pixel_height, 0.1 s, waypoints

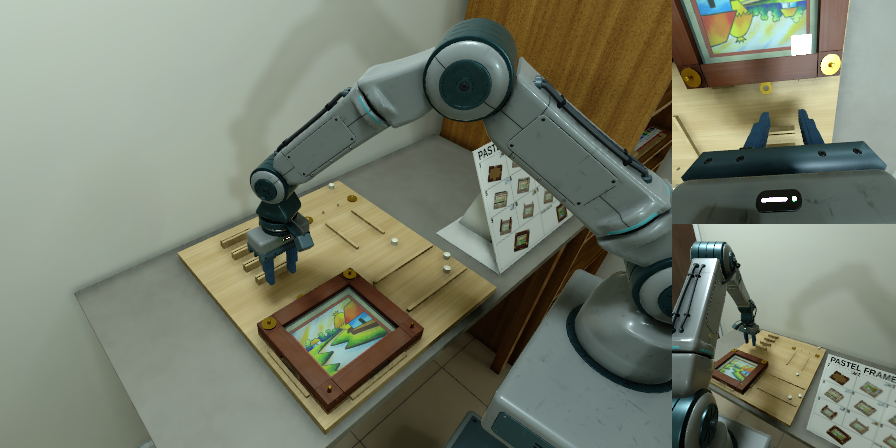R -84 630 614, -1 100 0, -76 0 -66, 41. Base. Camera 731, 3 63 77, 100 -4 0

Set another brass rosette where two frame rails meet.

R293235094500500499500 B500500500
